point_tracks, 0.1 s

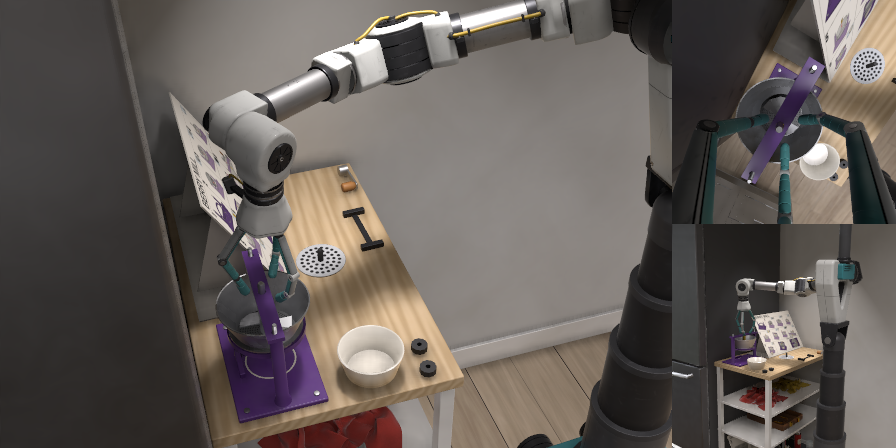R -116 102 1372, -4 72 69, 96 -15 22, 50, tips 0 -33 200, 26 16 199, -26 17 199. Base. Camera 1109, -4 -78 -62
0: (263.7, 232.8, 1.289)
1: (243.8, 288.3, 1.364)
2: (285.5, 281.3, 1.380)
3: (0.000, -0.033, 0.200)
4: (0.026, 0.016, 0.199)
5: (-0.026, 0.017, 0.199)
base: (0.000, 0.000, 0.000)

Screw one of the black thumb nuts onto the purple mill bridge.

0: (263.8, 219.4, 1.273)
1: (245.1, 276.2, 1.348)
2: (284.5, 269.6, 1.363)
3: (0.000, -0.032, 0.200)
4: (0.025, 0.014, 0.199)
5: (-0.026, 0.015, 0.199)
